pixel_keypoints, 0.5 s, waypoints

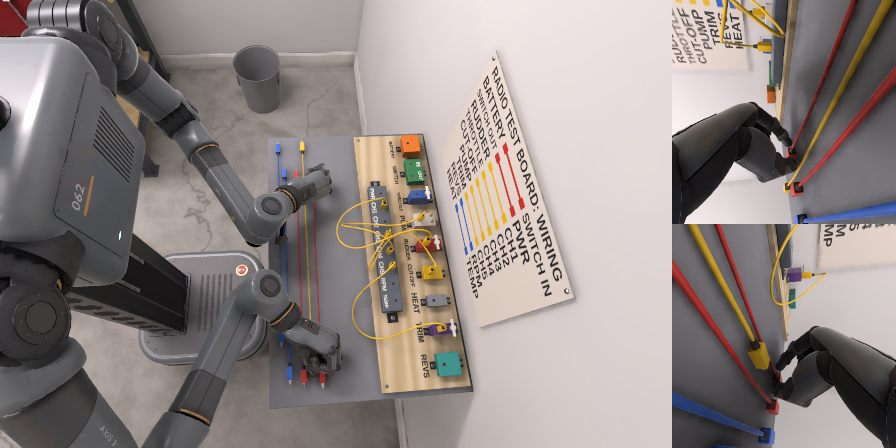R -27 305 775, 6 95 31, 99 -1 -15, 7, tips 16 30 123, 25 63 125, 6 44 75, -13 41 67. L -54 -118 949, -8 -47 88, -97 23 3, 7, tips 17 -29 124, 25 -63 125, 6 -44 75, -13 -40 67. Base. Camera 850, 5 -38 -92

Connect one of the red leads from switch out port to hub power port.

R482643502482717501491718503t501506500i499492499m500500500r500500500 L480458501475431501482429501t500491499i500508500m500500500r500500500 B500500500
